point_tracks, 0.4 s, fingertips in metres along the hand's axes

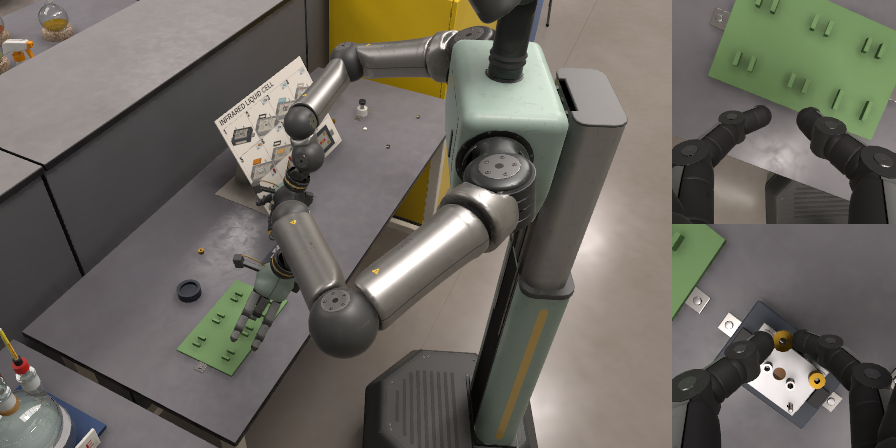R -159 15 1536, -40 73 55, -24 -66 71, 12, tips 0 -16 145, 23 95 136, 0 13 147, -23 91 138. L -171 175 1310, -45 60 66, 17 -67 73, 17, tips 0 18 145, 23 -102 129, 0 -17 146, -23 -102 129. Base. Camera 1146, 0 -74 -67
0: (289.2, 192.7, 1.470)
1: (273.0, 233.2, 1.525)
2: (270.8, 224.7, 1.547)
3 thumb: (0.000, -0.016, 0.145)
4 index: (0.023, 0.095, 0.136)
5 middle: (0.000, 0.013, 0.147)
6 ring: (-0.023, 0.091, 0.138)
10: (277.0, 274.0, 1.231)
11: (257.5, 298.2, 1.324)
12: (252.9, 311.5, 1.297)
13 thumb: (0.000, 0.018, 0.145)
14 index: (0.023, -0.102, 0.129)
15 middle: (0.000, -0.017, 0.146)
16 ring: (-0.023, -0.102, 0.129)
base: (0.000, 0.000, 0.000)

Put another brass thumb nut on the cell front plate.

0: (289.7, 197.7, 1.471)
1: (272.9, 236.8, 1.528)
2: (271.4, 231.5, 1.542)
3 thumb: (0.000, -0.013, 0.144)
4 index: (0.023, 0.096, 0.135)
5 middle: (0.000, 0.007, 0.144)
10: (277.1, 273.7, 1.232)
11: (257.6, 297.9, 1.324)
12: (253.0, 311.3, 1.297)
13 thumb: (0.000, 0.019, 0.145)
14 index: (0.023, -0.102, 0.130)
